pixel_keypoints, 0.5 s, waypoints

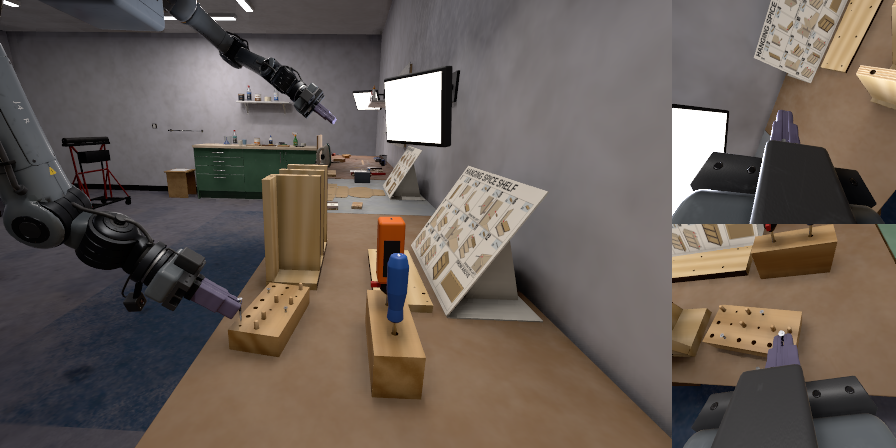R -175 138 548, 79 55 27, 12 28 -95, 2. L -14 -340 1064, 76 65 -10, -64 76 5, 0. Base. Camera 1227, 2 -96 -28

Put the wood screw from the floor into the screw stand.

R329574506396623502394632511 L467309500492348500498337500 B500500500
